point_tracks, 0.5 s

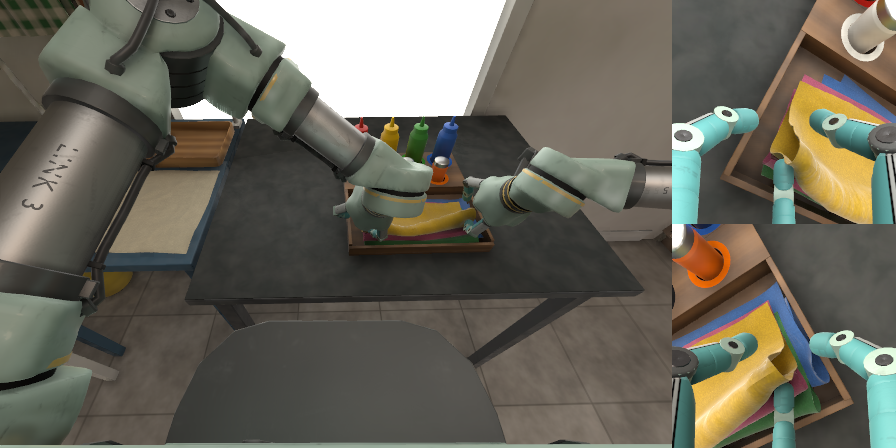R 301 -30 591, 7 10 99, 52 84 -12, 48, tips 0 -32 146, 28 16 147, -27 16 147. L 56 -21 586, -9 12 99, 48 -87 14, 48, tips 0 32 147, 28 -16 147, -28 -16 146. Base. Head 0 50. Camera 510, 0 -64 -77
0: (506.5, 198.4, 0.472)
1: (466.7, 195.8, 0.596)
2: (485.2, 222.4, 0.587)
3: (0.000, -0.032, 0.146)
4: (0.028, 0.016, 0.147)
5: (-0.027, 0.016, 0.147)
10: (374.2, 202.3, 0.467)
11: (368.8, 199.5, 0.591)
12: (354.0, 227.0, 0.581)
13: (0.000, 0.032, 0.147)
14: (0.028, -0.016, 0.147)
15: (-0.028, -0.016, 0.146)
base: (0.000, 0.000, 0.000)
head: (-0.001, 0.873)

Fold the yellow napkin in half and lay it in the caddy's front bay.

0: (510.1, 199.4, 0.469)
1: (469.2, 197.1, 0.592)
2: (488.1, 223.9, 0.583)
10: (372.7, 203.7, 0.463)
11: (367.5, 201.1, 0.587)
12: (352.5, 228.8, 0.577)
14: (0.027, -0.016, 0.146)
base: (0.000, 0.000, 0.001)
